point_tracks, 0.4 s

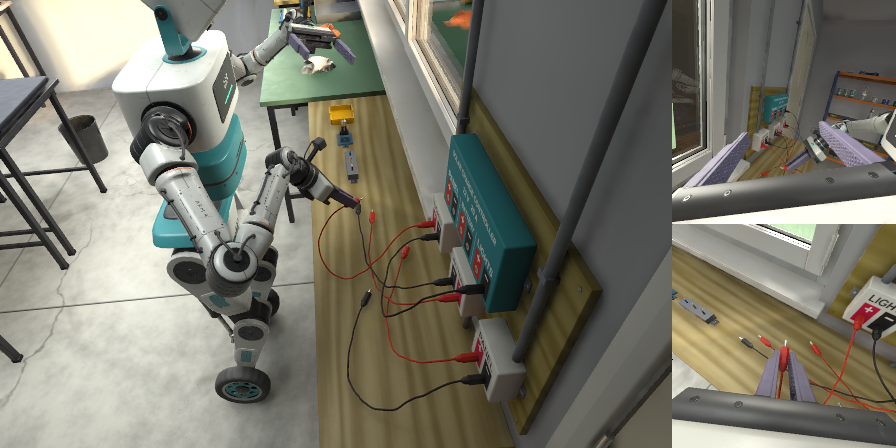R 38 -63 1206, 62 30 72, 49 57 -66, 16. L -18 -457 1214, 39 66 -64, -89 8 -46, 128. Base. Camera 948, -7 -73 -68
0: (320.3, 183.7, 1.119)
1: (345.6, 196.4, 1.218)
2: (352.4, 203.5, 1.194)
10: (312.4, 38.4, 1.291)
11: (303.3, 53.0, 1.180)
12: (351.8, 57.9, 1.248)
base: (0.000, 0.000, 0.000)

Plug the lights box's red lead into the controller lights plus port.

0: (324.8, 190.9, 1.037)
1: (357.8, 210.8, 1.115)
2: (359.8, 216.0, 1.100)
10: (312.4, 38.3, 1.291)
11: (303.3, 53.0, 1.180)
12: (351.8, 57.8, 1.248)
